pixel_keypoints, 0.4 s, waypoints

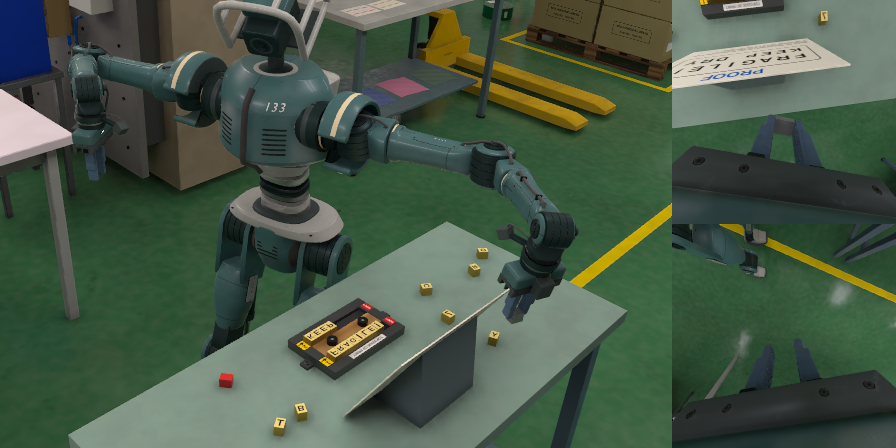R -565 -124 1877, -5 85 52, -19 50 -84, 28. L 342 162 1509, -16 73 67, 90 -18 40, 25. Base. Camera 1163, 6 -85 -52

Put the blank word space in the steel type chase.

R257351500 L649512530640575528624580530 B500500500
